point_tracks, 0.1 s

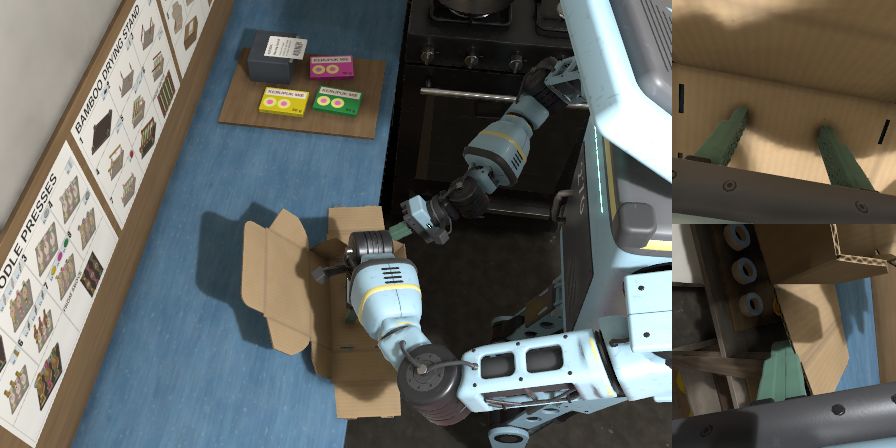R 113 31 1494, -83 42 37, -55 -50 -67, 0. L 30 161 1376, -16 55 82, 1 -83 56, 72. Base. Camera 2048, -1 -56 -83
0: (431.4, 214.0, 1.449)
1: (387.1, 238.8, 1.501)
2: (382.7, 234.6, 1.487)
10: (360.3, 272.1, 1.277)
11: (349.1, 280.7, 1.401)
12: (349.4, 320.2, 1.350)
base: (0.000, 0.000, 0.000)

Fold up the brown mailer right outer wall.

0: (428.7, 206.6, 1.428)
1: (384.5, 232.7, 1.481)
2: (379.8, 228.4, 1.468)
10: (360.2, 277.2, 1.287)
11: (349.5, 285.4, 1.411)
12: (349.6, 324.9, 1.359)
